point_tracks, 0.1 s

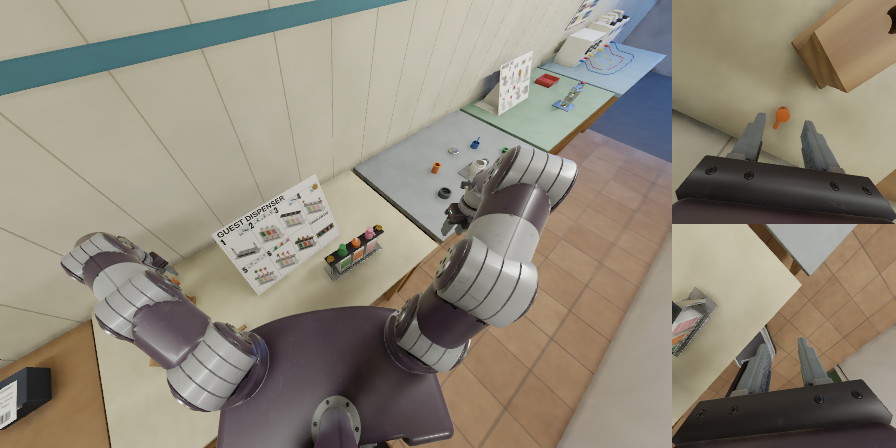R 392 23 760, 0 57 82, 100 -3 2, 38. L -632 205 836, 4 59 81, -52 70 -48, 50. Base. Camera 1709, 0 -57 -82
0: (467.8, 207.8, 0.662)
1: (442.0, 230.0, 0.760)
2: (459.0, 229.6, 0.761)
10: (142.1, 263.7, 0.739)
11: (157.2, 285.8, 0.819)
12: (173.9, 270.4, 0.853)
base: (0.000, 0.000, 0.000)

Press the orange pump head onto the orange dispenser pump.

0: (467.8, 207.7, 0.662)
1: (442.0, 230.0, 0.760)
2: (459.0, 229.6, 0.761)
10: (141.9, 263.4, 0.739)
11: (157.1, 285.5, 0.819)
12: (173.8, 270.1, 0.853)
